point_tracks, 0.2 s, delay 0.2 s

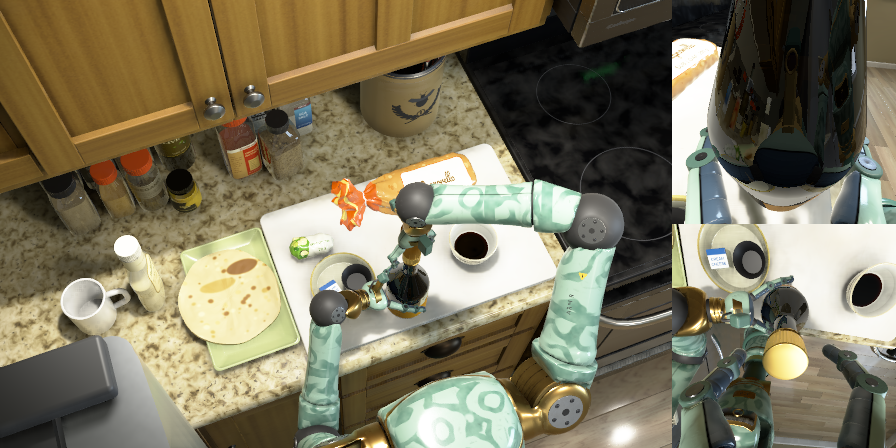R 127 51 1385, 3 47 88, 84 -50 24, 56, tips 0 -34 96, 0 34 96. L 133 115 1511, 85 -19 50, 43 80 -43, 83, tips 0 50 96, 0 -49 97. Camera 1477, -2 -46 -89
0: (414.6, 219.9, 1.279)
1: (391.8, 264.8, 1.376)
2: (428.6, 242.0, 1.394)
3: (0.000, -0.034, 0.096)
4: (0.000, 0.034, 0.096)
10: (352.9, 300.9, 1.451)
11: (420.5, 309.3, 1.489)
12: (394.5, 262.8, 1.533)
13: (0.000, 0.050, 0.096)
14: (0.000, -0.049, 0.097)

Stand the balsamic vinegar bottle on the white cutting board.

0: (424.2, 220.1, 1.245)
1: (397.8, 263.2, 1.345)
2: (435.6, 239.8, 1.363)
10: (352.9, 300.9, 1.452)
11: (420.5, 309.3, 1.490)
12: (394.5, 262.7, 1.534)
13: (0.000, 0.051, 0.096)
